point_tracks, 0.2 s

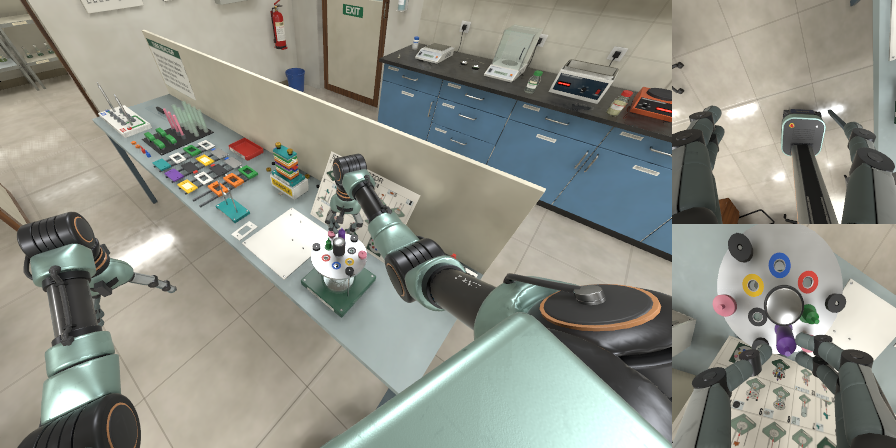R 22 15 878, -5 66 75, -98 -18 9, 24, tips 0 -22 145, 12 20 147, -12 20 147. L -458 179 629, 0 67 74, 87 -36 33, 126, tips 0 75 145, 12 -74 147, -12 -74 147. Base. Head -29 47. Camera 907, 0 -67 -74
0: (345.0, 200.5, 0.788)
1: (348.9, 229.1, 0.875)
2: (335.2, 226.5, 0.880)
3: (0.000, -0.022, 0.145)
4: (0.012, 0.020, 0.147)
5: (-0.012, 0.020, 0.147)
10: (101.3, 273.3, 0.540)
11: (168.6, 287.5, 0.653)
12: (97.3, 316.6, 0.605)
13: (0.000, 0.075, 0.145)
14: (0.012, -0.074, 0.147)
15: (-0.012, -0.074, 0.147)
base: (0.000, 0.000, 0.000)
head: (-0.509, 0.827)

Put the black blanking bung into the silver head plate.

0: (353.7, 197.2, 0.765)
1: (356.8, 227.3, 0.852)
2: (342.9, 223.6, 0.859)
3: (0.000, -0.021, 0.145)
10: (101.2, 273.3, 0.540)
11: (168.5, 287.5, 0.653)
12: (97.2, 316.6, 0.605)
head: (-0.511, 0.826)
